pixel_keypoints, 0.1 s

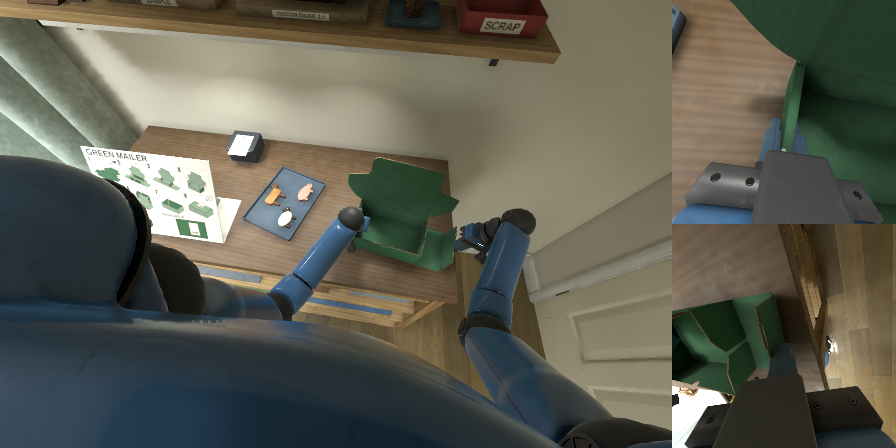R 396 78 852, -33 36 87, 89 43 16, 0. L 76 -6 935, 15 3 99, 95 27 -15, 13. Base. Camera 834, 0 -50 -87

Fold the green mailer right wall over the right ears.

R641525548608536539613540541 L517496515523499514517496512
